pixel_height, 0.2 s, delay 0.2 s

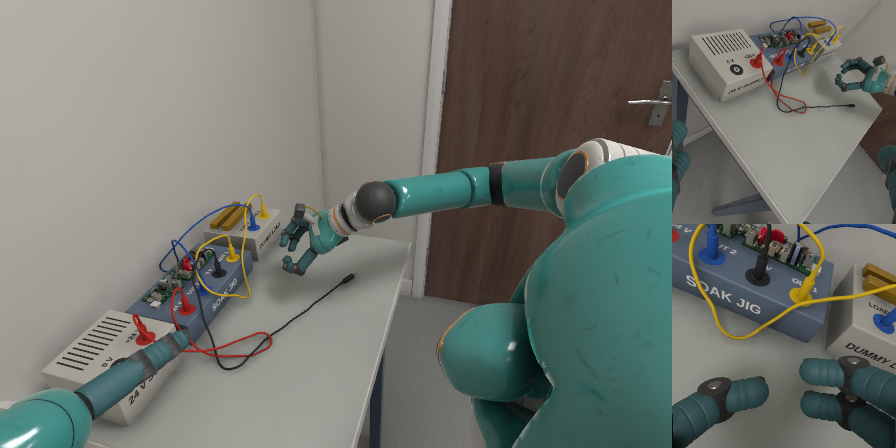R -119 493 711, -76 61 22, -1 -35 94, 18, tips 0 -18 129, 12 17 131, -12 17 130. L -202 295 224, -9 59 80, 81 -43 41, 126, tips 0 75 145, 12 -74 147, -12 -74 147. Base. Camera 574, -2 51 86, 100 3 0

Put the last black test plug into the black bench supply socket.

R321250081508467444499t500499500i500500500m500500500 L099399279500500500500 B500500500
